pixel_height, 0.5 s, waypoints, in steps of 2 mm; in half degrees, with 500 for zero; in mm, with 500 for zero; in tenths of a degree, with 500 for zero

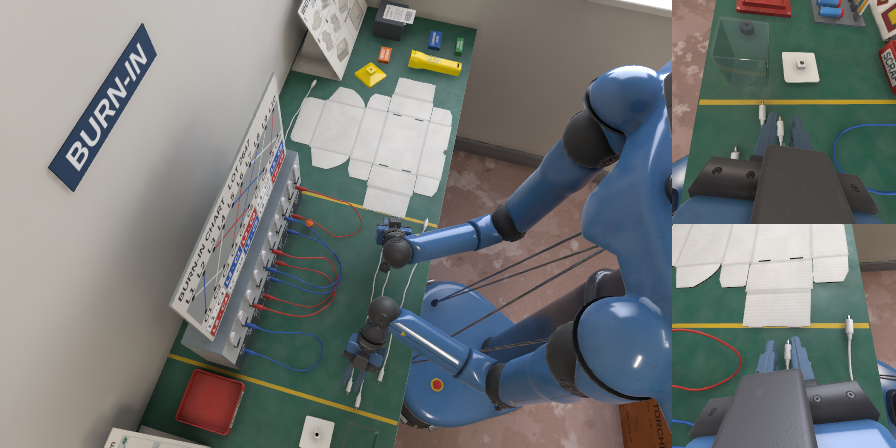R 190 1226 583, 6 71 71, 100 0 -8, 22. L 66 1225 131, -32 71 -63, -90 0 44, 22. Base. Camera 2066, 2 90 43, 100 -2 0

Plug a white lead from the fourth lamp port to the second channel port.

R388229399500500500500 L349382399500500500500 B500500500
